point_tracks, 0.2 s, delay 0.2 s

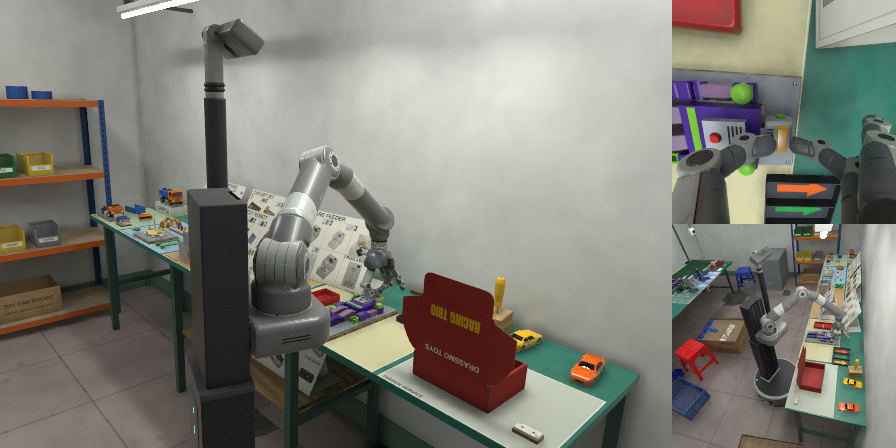R 153 255 1868, -1 96 27, 73 -18 66, 15, tips 0 -21 158, 30 108 171, 0 17 160, -30 109 169. Base. Camera 1558, 3 -97 -24
0: (377.4, 261.3, 1.836)
1: (373.3, 293.2, 1.856)
2: (379.7, 290.7, 1.879)
3: (0.000, -0.021, 0.158)
4: (0.030, 0.108, 0.171)
5: (0.000, 0.017, 0.160)
6: (-0.030, 0.109, 0.169)
base: (0.000, 0.000, 0.000)

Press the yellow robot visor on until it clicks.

0: (377.5, 259.3, 1.834)
1: (373.2, 291.3, 1.854)
2: (379.9, 288.7, 1.878)
4: (0.030, 0.121, 0.160)
5: (0.000, 0.018, 0.160)
6: (-0.030, 0.123, 0.158)
